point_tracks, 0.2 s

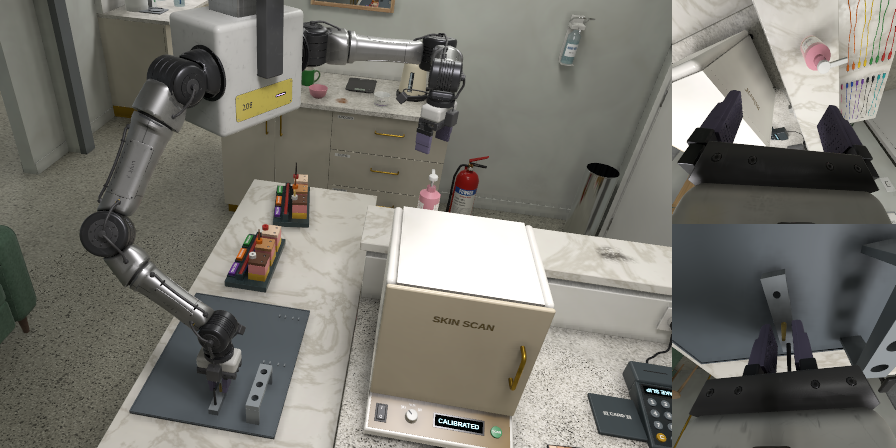R -286 392 1314, -9 84 53, 99 15 -8, 22. L 251 -214 1376, -7 83 56, 62 -41 68, 94. Base. Camera 1134, 7 -83 -56
0: (217.9, 346.7, 1.251)
1: (211.2, 380.4, 1.316)
2: (227.5, 383.3, 1.313)
10: (440.4, 95.7, 1.309)
11: (442.6, 133.8, 1.415)
12: (420.9, 147.0, 1.338)
base: (0.000, 0.000, 0.000)

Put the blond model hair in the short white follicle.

0: (218.0, 349.0, 1.256)
1: (211.4, 382.5, 1.321)
2: (227.7, 385.4, 1.317)
10: (440.4, 95.6, 1.309)
11: (442.7, 133.8, 1.415)
12: (420.9, 147.0, 1.338)
